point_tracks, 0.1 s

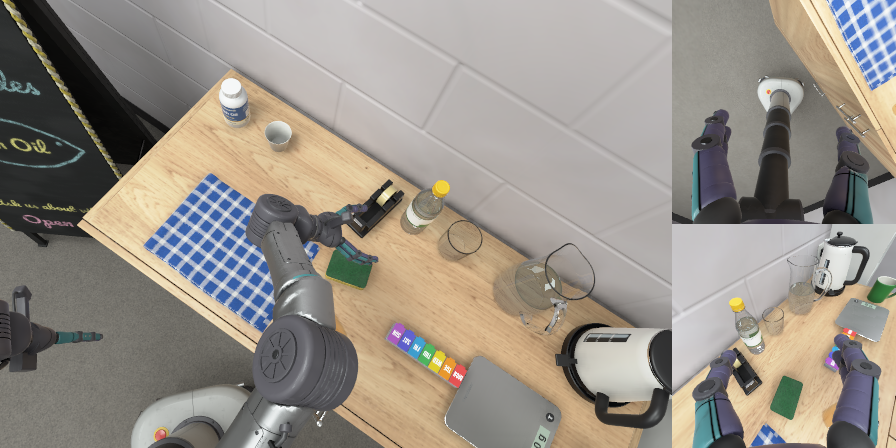R 50 16 678, 82 11 56, 11 93 -35, 80, tips 0 -46 96, 8 45 97, -8 45 97. L -401 173 594, -11 33 94, 97 -15 17, 83, tips 0 50 96, 8 -49 97, -8 -49 97. Camera 1789, 11 -33 -94
0: (302.3, 225.0, 0.611)
1: (360.9, 205.0, 0.696)
2: (369.3, 262.1, 0.661)
3: (0.000, -0.046, 0.096)
4: (0.008, 0.045, 0.097)
5: (-0.008, 0.045, 0.097)
10: (4.5, 336.6, 0.482)
11: (96.3, 335.7, 0.603)
12: (18.7, 349.9, 0.586)
13: (0.000, 0.050, 0.096)
14: (0.008, -0.049, 0.097)
15: (-0.008, -0.049, 0.097)

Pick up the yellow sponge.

0: (305.9, 208.5, 0.606)
1: (363.8, 203.4, 0.697)
2: (359.9, 260.5, 0.663)
4: (0.008, 0.046, 0.097)
5: (-0.008, 0.046, 0.097)
10: (4.6, 336.7, 0.482)
11: (96.3, 335.8, 0.603)
12: (18.8, 350.0, 0.586)
